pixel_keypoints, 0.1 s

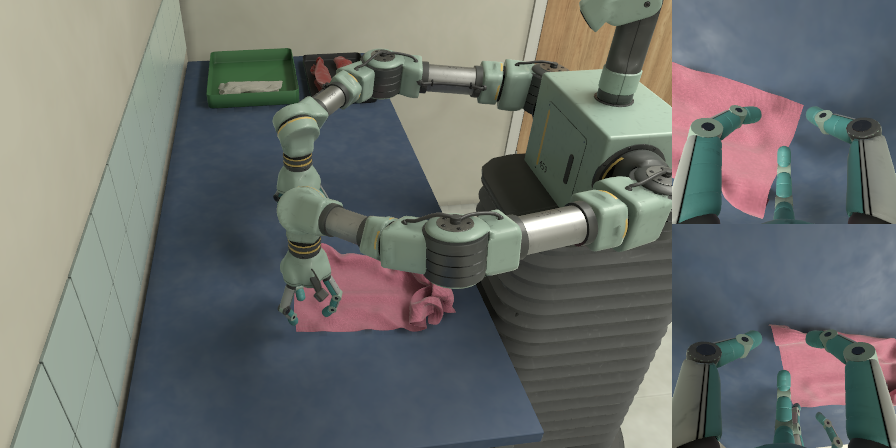R -77 -3 1306, 0 79 61, 80 36 -48, 58, tips 0 -37 147, 32 18 147, -32 18 146. L -57 164 1158, 0 80 60, -64 46 -61, 58, tips 0 37 147, 32 -19 146, -32 -18 147. Base. Camera 874, 0 -80 -61

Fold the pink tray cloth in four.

R463438507451495507480515506t500500500i501501500m500500500 L468559503456646502484610505i501499500m500500500 B500500500
